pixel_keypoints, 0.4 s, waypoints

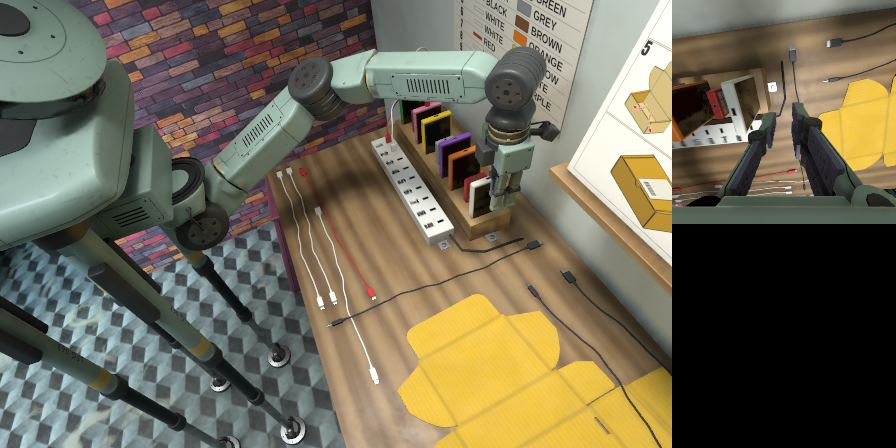R 309 -56 789, 20 63 75, 17 73 -66, 20. Base. Camera 798, -20 -63 -75

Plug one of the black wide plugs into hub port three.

R674459577663508567673530569 B500500500
